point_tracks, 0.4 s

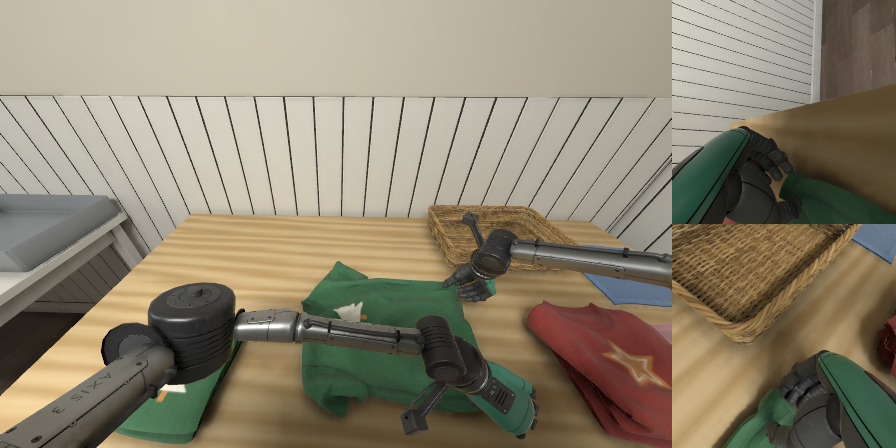R 324 169 621, -43 57 70, 90 20 39, 26, tips 15 26 125, 21 67 125, 4 67 125, -12 68 122, -28 70 109. L 279 319 406, 37 48 80, -71 -41 57, 26, tips 15 -26 124, 21 -68 125, 4 -67 125, -13 -68 122, -27 -70 109. Base. Head 0 29. Camera 527, 0 -82 -57
0: (491.4, 264.9, 0.537)
1: (445.9, 283.3, 0.612)
2: (457.6, 284.8, 0.630)
3: (0.015, 0.026, 0.125)
4: (0.021, 0.067, 0.125)
5: (0.004, 0.067, 0.125)
6: (-0.012, 0.068, 0.122)
7: (-0.028, 0.070, 0.109)
10: (504.9, 411.7, 0.310)
11: (475.5, 388.5, 0.419)
12: (503.6, 410.2, 0.392)
13: (0.015, -0.026, 0.124)
14: (0.021, -0.068, 0.125)
15: (0.004, -0.067, 0.125)
16: (-0.013, -0.068, 0.122)
17: (-0.027, -0.070, 0.109)
base: (0.000, 0.000, 0.000)
head: (-0.001, 0.498)

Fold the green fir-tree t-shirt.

0: (500.6, 261.1, 0.530)
1: (452.4, 280.0, 0.604)
2: (466.0, 281.9, 0.625)
3: (0.014, 0.022, 0.125)
4: (0.021, 0.072, 0.125)
5: (0.004, 0.071, 0.125)
6: (-0.012, 0.072, 0.122)
7: (-0.028, 0.074, 0.109)
10: (523.0, 415.5, 0.296)
11: (485.0, 388.4, 0.407)
12: (520.7, 415.5, 0.376)
13: (0.015, -0.022, 0.124)
14: (0.021, -0.071, 0.125)
15: (0.004, -0.072, 0.125)
16: (-0.013, -0.073, 0.122)
17: (-0.027, -0.075, 0.109)
